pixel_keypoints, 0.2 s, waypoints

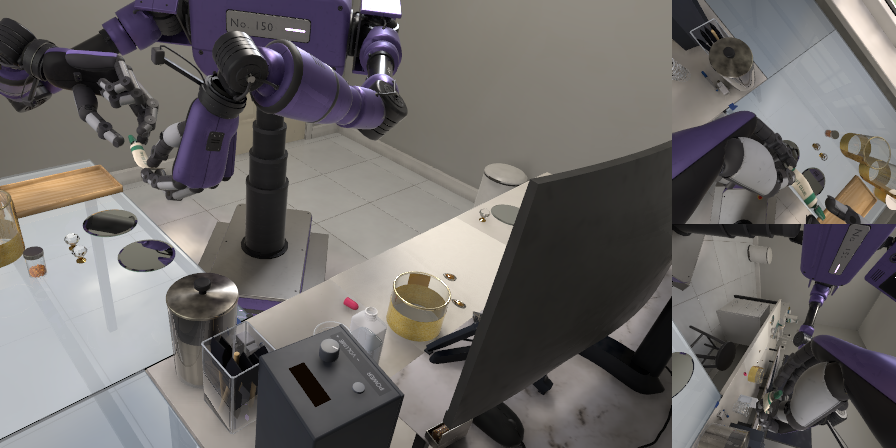R -477 -207 1149, 51 81 -29, 80 -33 50, 28, tips 27 55 218, 42 109 219, 11 109 219, -17 71 116, -37 68 104. L -397 -124 1097, -72 7 68, -8 -100 2, 0, tips 26 -69 217, 42 -94 219, 11 -94 219, -18 -75 98, -39 -73 89. Camera 806, 11 -84 -53

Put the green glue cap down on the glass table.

R274310502285372507302360493r500500500l500500500 L348402500320408500320422500t501487496i499504498m500504498r499500500l501501500
